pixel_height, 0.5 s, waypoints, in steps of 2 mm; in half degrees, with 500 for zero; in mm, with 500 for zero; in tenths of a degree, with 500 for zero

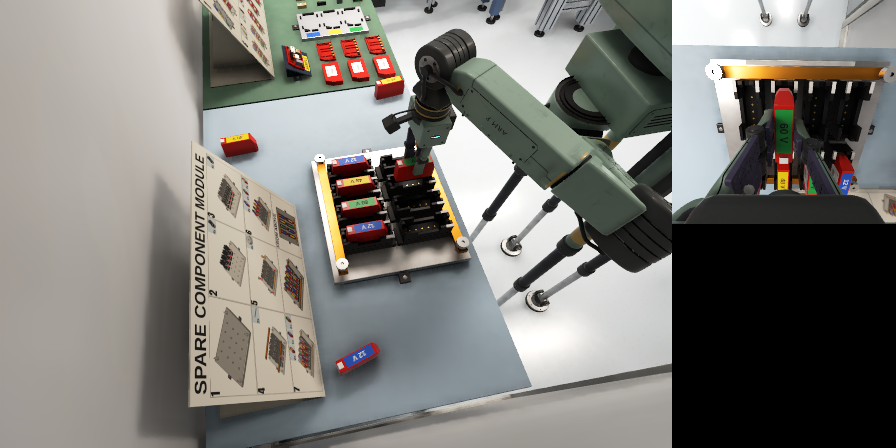R 161 607 490, 0 100 0, 19 0 -98, 21. Base. Camera 1596, -1 87 49, 100 2 0

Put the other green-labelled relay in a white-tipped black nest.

R413164490499501500490 B500500500
